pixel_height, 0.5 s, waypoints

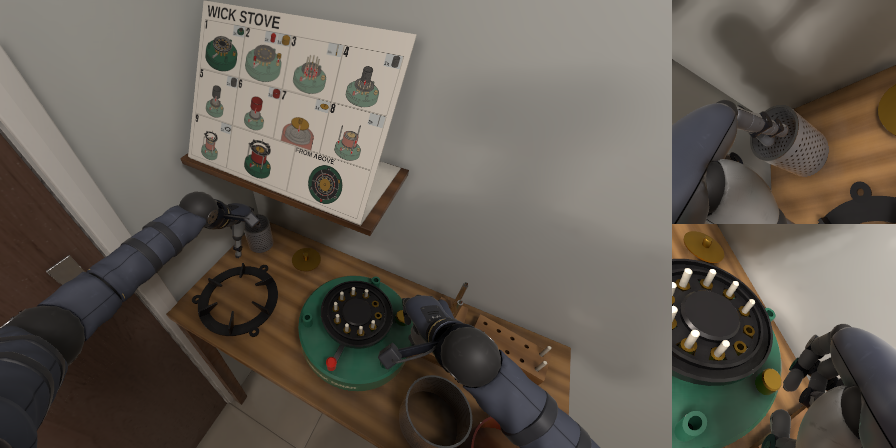R 148 611 290, -1 99 10, -11 -10 99, 9, tips 18 30 106, 18 64 108, 7 44 74, -10 40 66, -21 39 59. L -237 638 565, 0 100 0, -22 0 -98, 94, tips 15 8 124, 24 -102 126, 6 -102 126, -10 -40 66, -22 -39 60. Base. Camera 770, 0 72 69, 100 0 0

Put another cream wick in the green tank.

R504362122500514500501t500500500i500500500m500500499r500500500l500500500 L246236132500500500499t500500500i500500500m500499500r499500500l500500500 B500500500
